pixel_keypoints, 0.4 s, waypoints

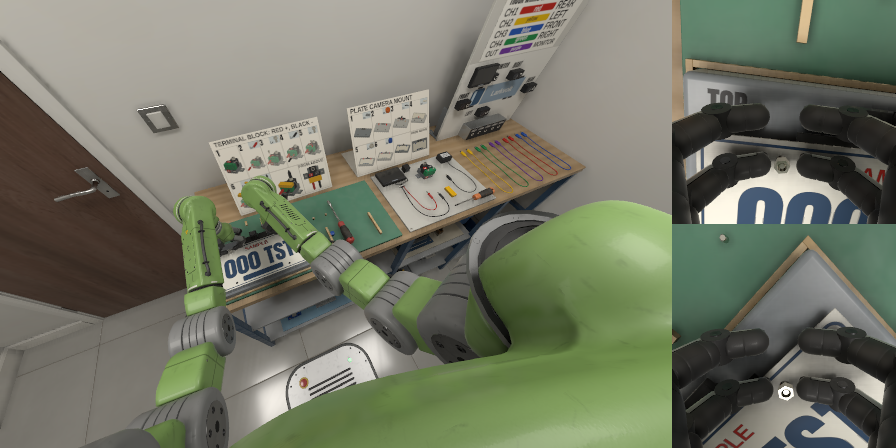R -200 26 846, 5 45 89, 93 30 -20, 17, tips 19 -16 130, 18 17 130, -18 16 130, -18 -16 130. L -381 83 803, -7 46 89, 87 -40 27, 18, tips 18 17 131, 18 -17 131, -18 -16 131, -18 17 130. Base. Camera 769, 0 -56 -83

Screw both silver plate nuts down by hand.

R438485501443509496449512499t500506500i500492500m500493500r500505500 L380512505397532499390537503t500493499i500508499m500505500r500493500 B500500500
